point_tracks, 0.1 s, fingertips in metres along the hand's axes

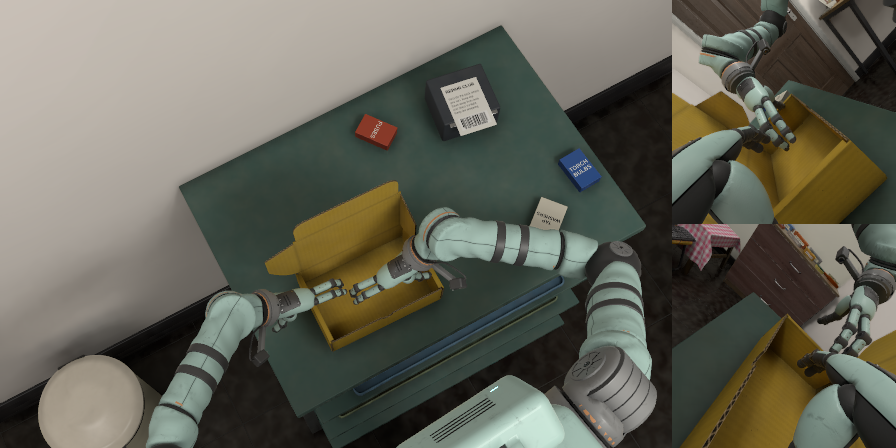R 104 122 1696, 3 36 93, -95 30 -9, 81, tips 13 -32 89, 18 110 90, 3 111 91. L -46 159 1667, 23 26 94, -85 52 7, 81, tips 13 31 89, 18 -110 89, 3 -111 91. Base. Camera 2469, -5 -36 -93
0: (392.5, 267.7, 1.584)
1: (415.9, 279.8, 1.700)
2: (365.1, 296.3, 1.692)
3 thumb: (0.013, -0.032, 0.089)
4 index: (0.018, 0.110, 0.090)
5 middle: (0.003, 0.111, 0.091)
10: (291.5, 297.4, 1.554)
11: (286.5, 323.3, 1.670)
12: (333.1, 295.4, 1.663)
13 thumb: (0.013, 0.031, 0.089)
14 index: (0.018, -0.110, 0.089)
15 middle: (0.003, -0.111, 0.091)
base: (0.000, 0.000, 0.000)

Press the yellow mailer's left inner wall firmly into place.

0: (393.7, 265.8, 1.587)
1: (414.8, 279.4, 1.704)
2: (364.1, 295.1, 1.692)
3 thumb: (0.013, -0.031, 0.090)
5 middle: (0.003, 0.111, 0.090)
10: (291.2, 296.0, 1.556)
11: (286.2, 322.1, 1.672)
12: (332.8, 294.1, 1.665)
13 thumb: (0.012, 0.031, 0.088)
15 middle: (0.003, -0.110, 0.091)
